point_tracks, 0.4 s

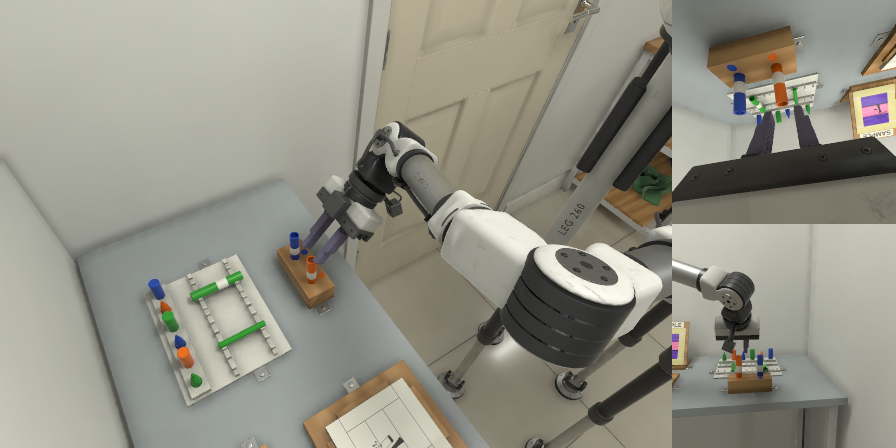R -35 44 759, -60 73 32, 53 66 -53, 28. Base. Camera 739, 5 -65 -76
0: (357.2, 196.3, 0.721)
1: (307.6, 239.0, 0.771)
2: (321.8, 258.2, 0.746)
base: (0.000, 0.000, 0.000)

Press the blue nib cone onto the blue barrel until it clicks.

0: (326.9, 205.7, 0.697)
1: (272.9, 249.7, 0.734)
2: (294.9, 268.2, 0.733)
